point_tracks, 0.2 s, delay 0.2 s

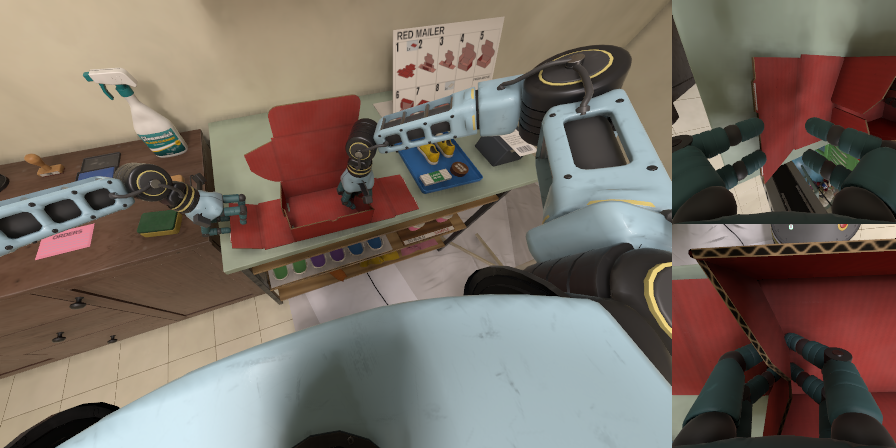R 53 -71 671, -2 49 87, -97 21 -15, 0, tips 17 -6 130, 19 7 130, -19 8 129, -19 -5 129. L -256 -5 594, 41 32 85, 86 -43 -26, 35, tips 19 26 111, 19 -25 109, -19 -25 109, -19 26 111. Base. Head -17 61. Camera 571, 3 -48 -87
0: (357.3, 171.9, 0.566)
1: (356.0, 198.7, 0.672)
2: (349.6, 200.0, 0.669)
3: (0.017, -0.006, 0.130)
4: (0.019, 0.007, 0.130)
5: (-0.019, 0.008, 0.129)
6: (-0.019, -0.005, 0.129)
10: (195.5, 203.0, 0.492)
11: (246.2, 216.5, 0.587)
12: (230.6, 225.5, 0.601)
13: (0.019, 0.026, 0.111)
14: (0.019, -0.025, 0.109)
15: (-0.019, -0.025, 0.109)
16: (-0.019, 0.026, 0.111)
base: (0.000, 0.000, 0.000)
head: (-0.305, 1.071)

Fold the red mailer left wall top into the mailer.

0: (357.1, 173.7, 0.572)
1: (355.7, 199.9, 0.678)
2: (349.4, 201.2, 0.675)
3: (0.019, 0.015, 0.118)
4: (0.019, -0.025, 0.108)
5: (-0.019, -0.021, 0.109)
6: (-0.019, 0.024, 0.109)
10: (198.5, 201.9, 0.493)
11: (249.2, 215.3, 0.587)
12: (233.6, 224.5, 0.602)
head: (-0.302, 1.069)
